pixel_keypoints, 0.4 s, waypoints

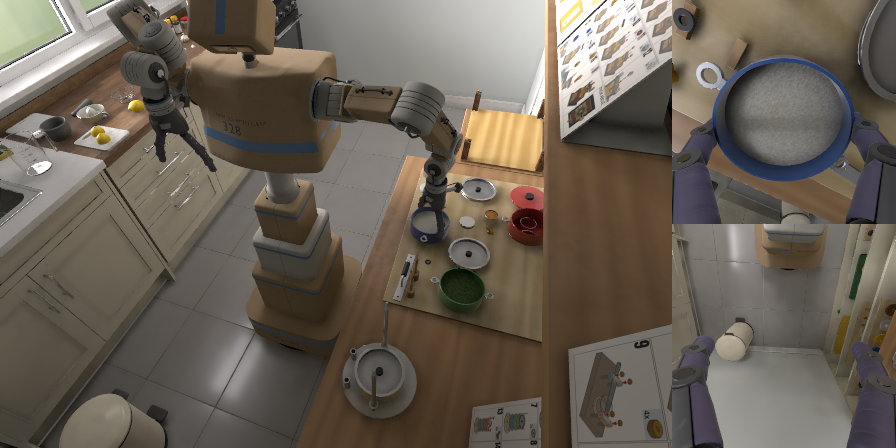R -372 -154 940, 7 67 74, 94 20 -27, 126, tips 0 -74 146, 0 74 147. L 298 -7 1199, 7 67 74, 30 69 -66, 114, tips 0 65 147, 0 -65 148. Base. Camera 957, -7 -67 -74

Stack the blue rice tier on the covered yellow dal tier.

R332344500327400500376413500 L594427365600497376578455375t500474502i500542501 B500500500
